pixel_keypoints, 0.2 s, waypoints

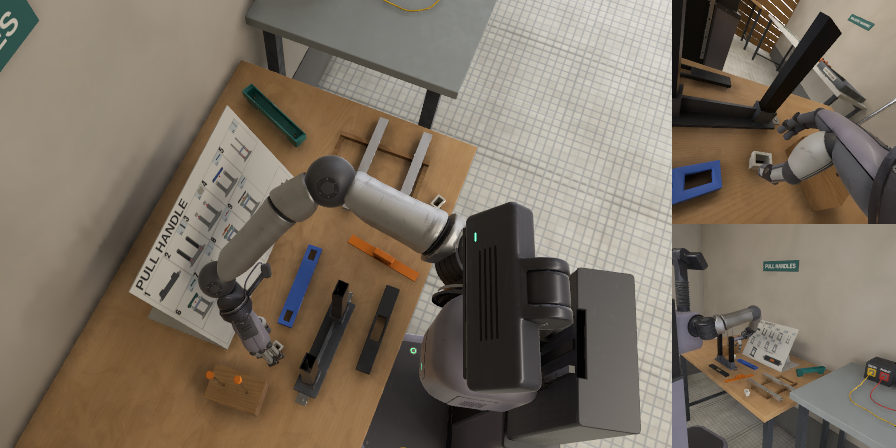R -131 245 1281, 26 39 88, 37 80 -47, 49, tips 12 8 104, 20 69 106, 5 70 105, -8 34 56. Base. Camera 1349, 1 -37 -93

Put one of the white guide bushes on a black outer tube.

R424659499428660499445694507t500500500i500500500m500500500r500500500
